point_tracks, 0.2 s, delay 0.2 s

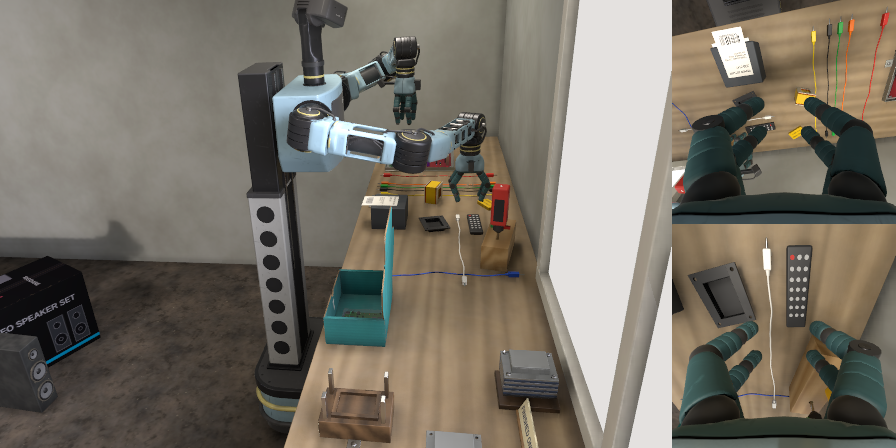R 405 -88 1692, 7 91 41, 99 -1 -15, 53, tips 19 -34 131, 19 34 131, -19 34 131, -19 -34 131. L 227 -345 1811, 6 91 42, 33 -41 85, 40, tips 19 28 131, 19 -28 131, -19 -28 131, -19 28 131. Base. Camera 776, -6 -91 -42
0: (468.9, 156.5, 1.643)
1: (455.7, 194.5, 1.698)
2: (480.1, 194.0, 1.687)
3: (0.019, -0.034, 0.131)
4: (0.019, 0.034, 0.131)
5: (-0.019, 0.034, 0.131)
6: (-0.019, -0.034, 0.131)
10: (404.3, 79.6, 1.761)
11: (406.7, 114.7, 1.836)
12: (402.5, 119.4, 1.785)
13: (0.019, 0.028, 0.131)
14: (0.019, -0.028, 0.131)
15: (-0.019, -0.028, 0.131)
16: (-0.019, 0.028, 0.131)
base: (0.000, 0.000, 0.000)

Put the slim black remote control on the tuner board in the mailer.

0: (475.5, 172.6, 1.684)
1: (463.3, 209.3, 1.740)
2: (487.2, 208.4, 1.729)
5: (-0.019, 0.035, 0.131)
10: (404.3, 79.7, 1.761)
11: (406.7, 114.7, 1.836)
12: (402.5, 119.4, 1.785)
16: (-0.019, 0.029, 0.131)
